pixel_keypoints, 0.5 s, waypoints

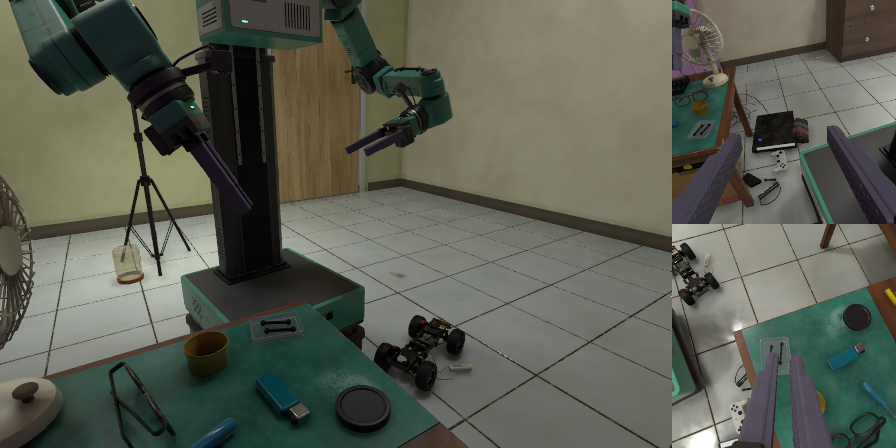R -123 -27 490, 52 80 30, 11 29 -95, 10. L 54 -167 848, -83 48 -28, -42 -21 88, 80. Camera 318, -1 -96 -29

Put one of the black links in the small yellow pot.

R358490575 L562431539
